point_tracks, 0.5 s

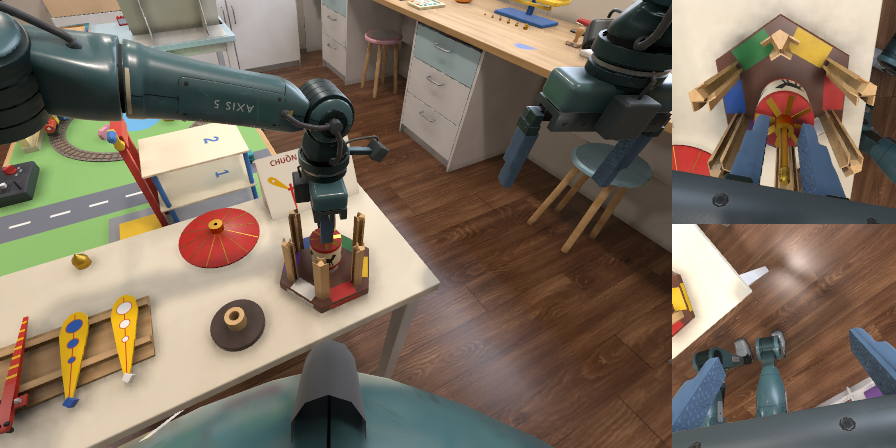R 272 -60 395, -1 68 73, 100 -1 2, 110. L -18 8 540, -1 69 72, 18 71 -68, 26. Base. Camera 1261, 0 -68 -73
0: (619.5, 74.8, 0.308)
1: (503.2, 174.3, 0.394)
2: (607.5, 174.0, 0.396)
10: (323.1, 169.6, 0.454)
11: (326.3, 237.8, 0.524)
12: (321.9, 217.9, 0.556)
base: (0.000, 0.000, 0.000)

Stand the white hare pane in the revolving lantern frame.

0: (619.7, 74.8, 0.307)
1: (503.3, 174.3, 0.394)
2: (607.6, 174.0, 0.396)
10: (288.6, 120.7, 0.385)
11: (300.2, 206.4, 0.456)
12: (292.7, 186.4, 0.487)
